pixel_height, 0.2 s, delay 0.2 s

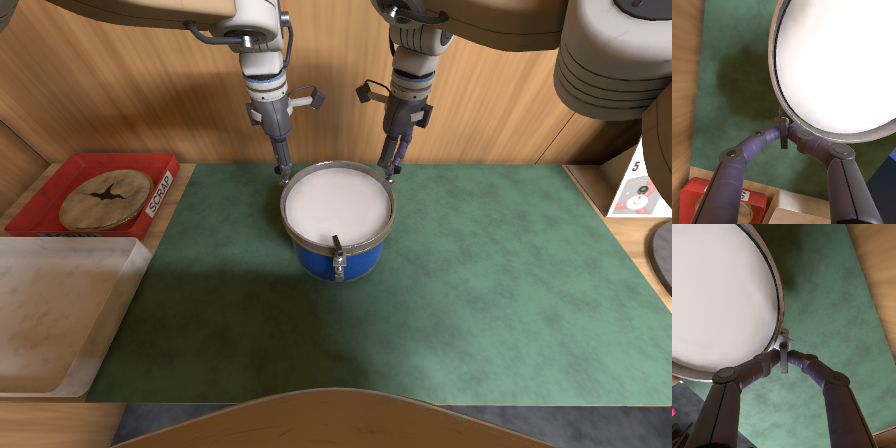R 109 348 394, 0 100 0, 57 0 82, 4, tips 0 -11 145, 0 10 146. L -102 348 392, 0 100 0, 36 0 -93, 3, tips 0 10 145, 0 -10 146. Base. Head 0 53. Camera 527, 0 80 59, 100 0 0

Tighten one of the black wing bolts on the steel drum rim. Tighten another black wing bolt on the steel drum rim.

R394158199500475500519t500490501i500509500 L281158201500438500509t500504500i500495500 B500500500 E501500
